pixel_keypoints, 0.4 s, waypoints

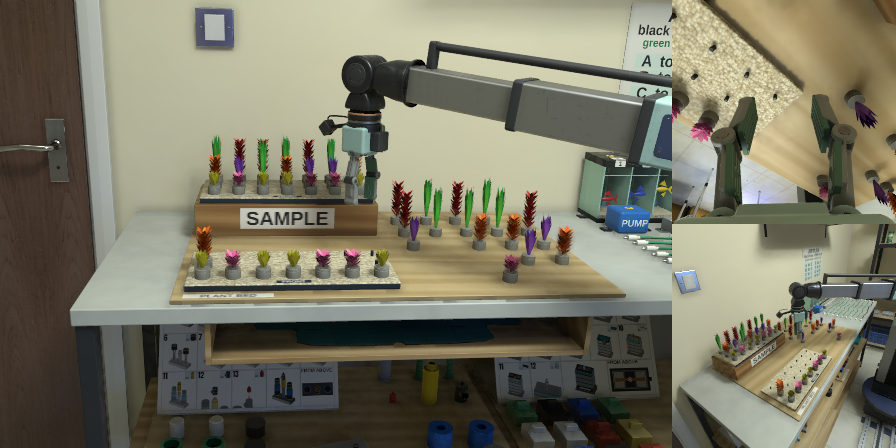R 49 -57 1272, -3 96 29, 62 -21 75, 49. Base. Camera 445, 3 -96 -29

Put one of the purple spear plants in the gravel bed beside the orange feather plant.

R582385546569477546587467544 B500500500
